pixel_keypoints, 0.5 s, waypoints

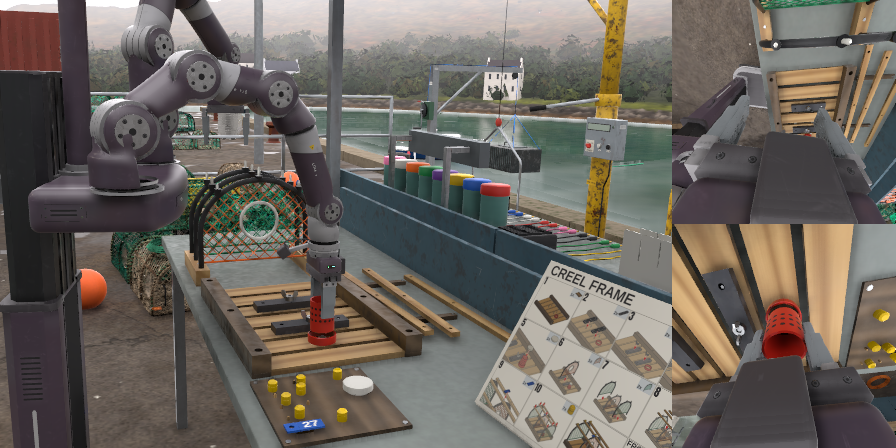R -30 186 1505, -2 98 21, 36 20 -91, 53. L -295 -226 1831, -2 98 21, 99 0 10, 94. Base. Camera 591, 2 -98 -21

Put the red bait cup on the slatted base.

R487554502480625499490639505 L390306500411374500369373500 B500500500
